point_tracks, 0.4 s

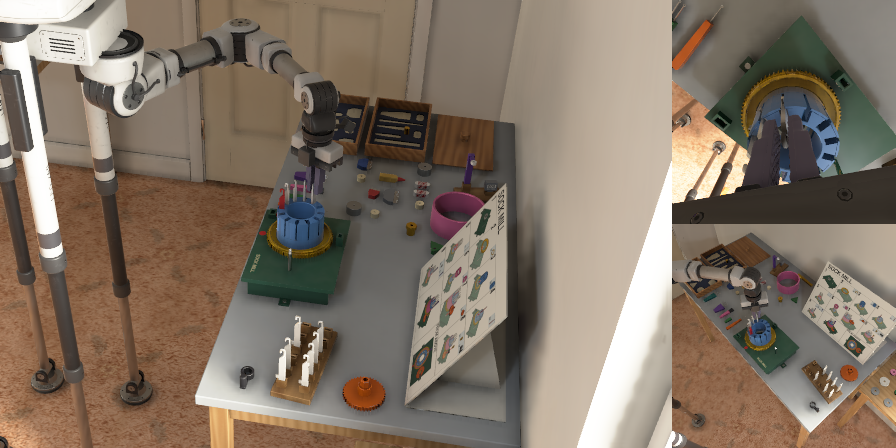R -47 -83 1967, -6 81 59, 77 41 -48, 10. Base. Camera 1272, 5 -80 -59
0: (316.5, 139.4, 1.897)
1: (308.9, 183.2, 1.974)
2: (319.0, 188.3, 1.960)
base: (0.000, 0.000, 0.000)

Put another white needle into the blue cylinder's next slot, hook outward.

0: (316.5, 129.0, 1.865)
1: (309.0, 173.8, 1.943)
2: (318.9, 179.1, 1.928)
